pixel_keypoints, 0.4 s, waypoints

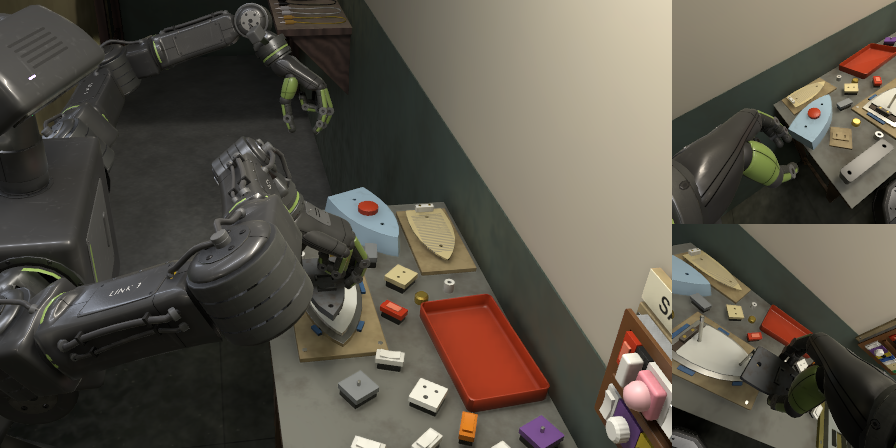R -16 78 1045, -1 83 55, 99 -7 13, 51, tips 15 13 124, 24 80 125, 6 79 125, -10 42 57, -22 41 52. L -62 -191 1419, -4 97 22, -100 -4 2, 32, tips 15 -24 124, 24 -70 126, 6 -70 126, -10 -41 66, -21 -39 60. Base. Camera 782, 3 -84 -55

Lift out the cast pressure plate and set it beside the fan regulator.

R477553409457665415498660414t503537490i498481496m499481494r500499500l501499501 L469260500t500500500i500499500m500499500r500500500l500500500 B500500500
